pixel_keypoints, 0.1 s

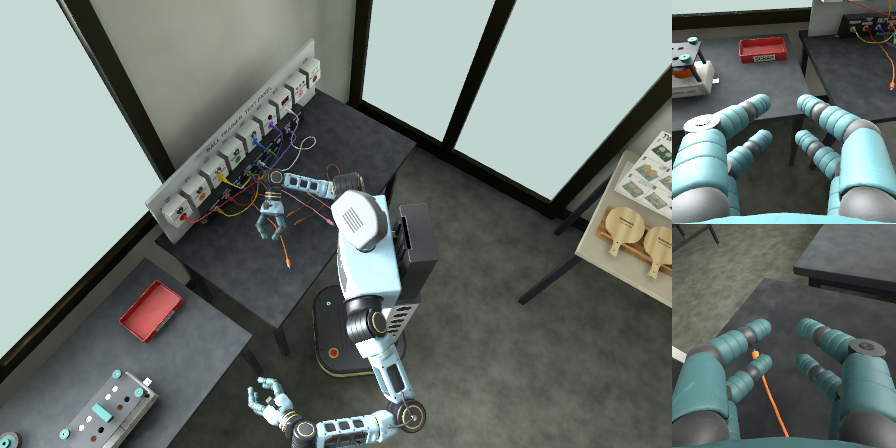R -248 45 1761, -7 100 3, -99 -7 15, 22, tips 19 -19 131, 19 19 131, -19 19 131, -19 -19 131. L -231 495 1399, -66 -38 65, 70 -63 34, 21, tips 19 19 131, 19 -19 131, -19 -19 131, -19 19 131. Base. Camera 1731, 3 -45 -89

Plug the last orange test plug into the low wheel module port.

R439474518447519513434520509i500499500m500501500r500500500 L446782500429734501417753499t500500500i500500500m500500500r500500500 B500500500
